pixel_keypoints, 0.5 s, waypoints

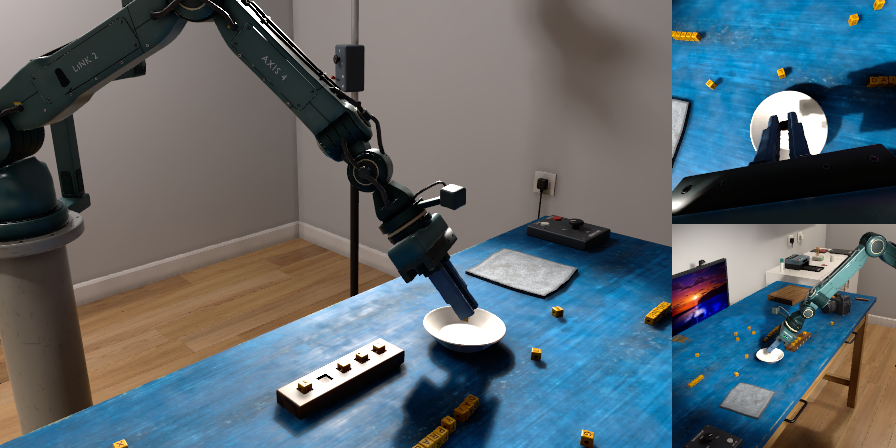R 171 108 787, 57 82 0, -43 30 -85, 11. Camera 1216, -1 -94 -33

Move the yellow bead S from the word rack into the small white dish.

R575527507628632501624642513
